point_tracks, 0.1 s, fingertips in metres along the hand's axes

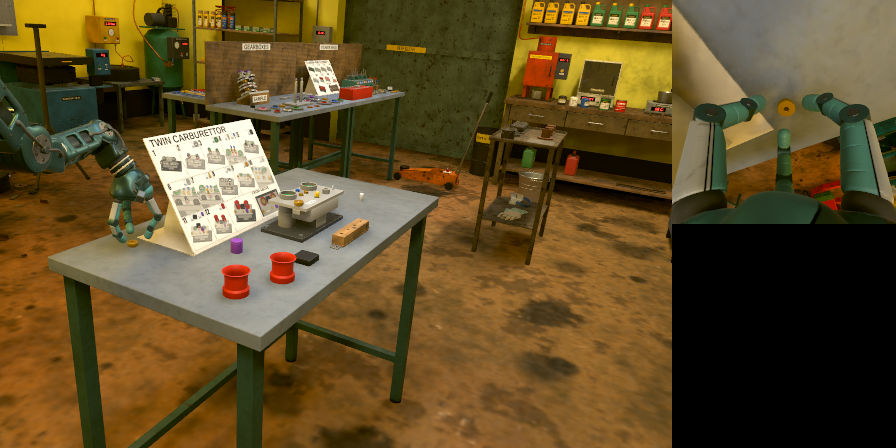R -495 21 1301, -7 93 35, -100 -5 -8, 50, tips 0 -33 152, 29 17 153, -29 16 153. Base. Camera 545, 7 -94 -35
0: (129.7, 184.6, 1.259)
1: (147.4, 232.3, 1.304)
2: (118.2, 231.0, 1.298)
3 thumb: (0.000, -0.033, 0.152)
4 index: (0.029, 0.017, 0.153)
5 middle: (-0.029, 0.016, 0.153)
base: (0.000, 0.000, 0.000)

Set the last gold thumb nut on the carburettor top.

0: (129.4, 185.7, 1.261)
1: (146.5, 233.2, 1.305)
2: (118.4, 232.0, 1.300)
3 thumb: (0.000, -0.030, 0.152)
4 index: (0.026, 0.015, 0.153)
5 middle: (-0.026, 0.015, 0.153)
